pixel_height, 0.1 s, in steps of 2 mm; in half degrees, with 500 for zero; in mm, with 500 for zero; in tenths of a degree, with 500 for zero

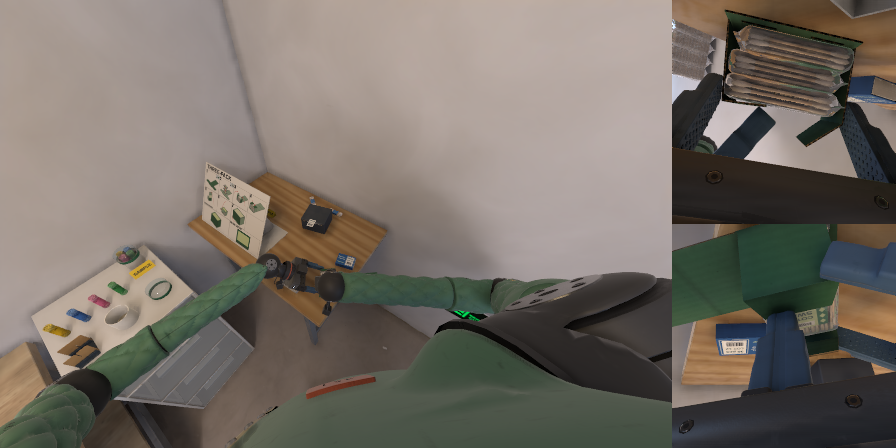R -16 779 406, -3 85 53, -100 0 -5, 0. L -60 796 419, 85 53 3, -4 0 100, 89. Base. Camera 1699, 0 75 66, 100 0 0

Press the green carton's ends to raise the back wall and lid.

R331280457500500500501 L319279452500500500490 B500500500
